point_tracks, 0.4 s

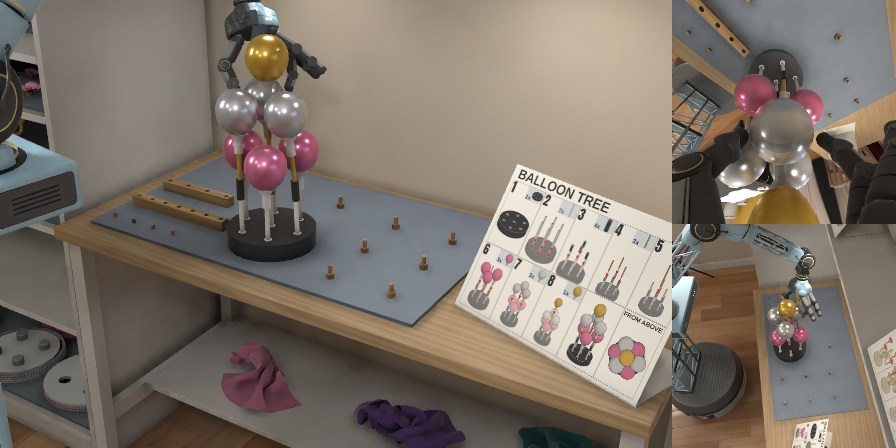R -157 -297 1931, 19 98 5, 96 -19 19, 92, tips 0 -60 176, 30 124 157, 0 55 178, -30 125 157. Camera 910, 0 -90 -43
0: (251.5, 29.6, 1.925)
1: (236.6, 89.2, 1.921)
2: (287.4, 80.8, 1.942)
3: (0.000, -0.060, 0.176)
4: (0.030, 0.124, 0.157)
5: (0.000, 0.055, 0.178)
6: (-0.030, 0.125, 0.157)

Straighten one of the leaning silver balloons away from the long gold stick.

0: (251.6, 37.9, 1.933)
1: (238.7, 97.2, 1.930)
2: (286.1, 88.9, 1.949)
3: (0.000, -0.056, 0.176)
5: (0.000, 0.052, 0.178)
6: (-0.030, 0.124, 0.158)
